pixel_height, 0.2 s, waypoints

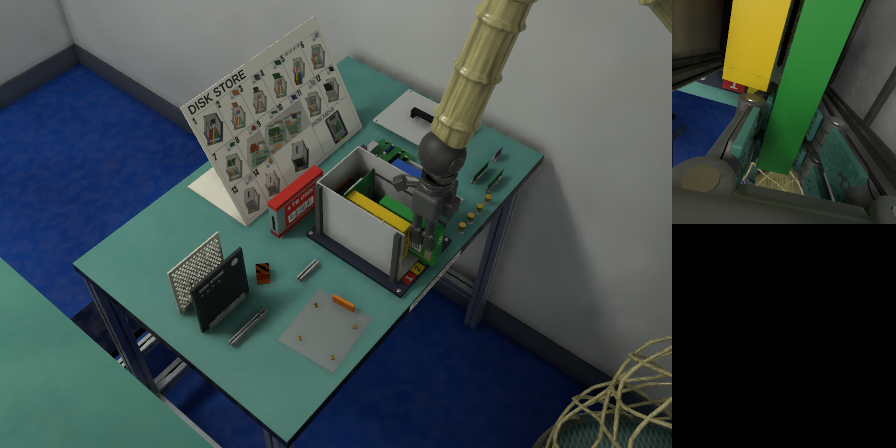R 190 1099 883, -1 100 -1, 63 1 78, 26. Base. Camera 1187, 0 77 64, 100 0 0

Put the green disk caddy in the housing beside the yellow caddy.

R427233088500501500512 B500500500
